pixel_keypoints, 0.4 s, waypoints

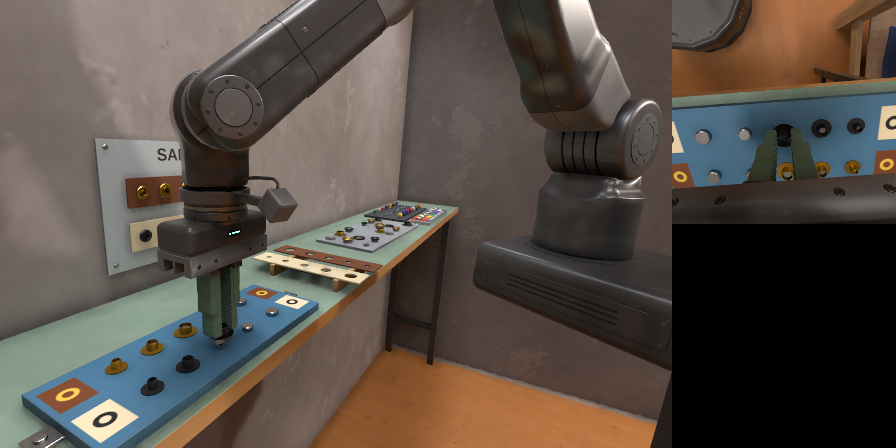R -131 109 395, -4 97 22, -46 18 -87, 14. Base. Camera 244, 5 -98 -22

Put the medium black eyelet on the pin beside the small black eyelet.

R381494504390641489377653519 B500500500
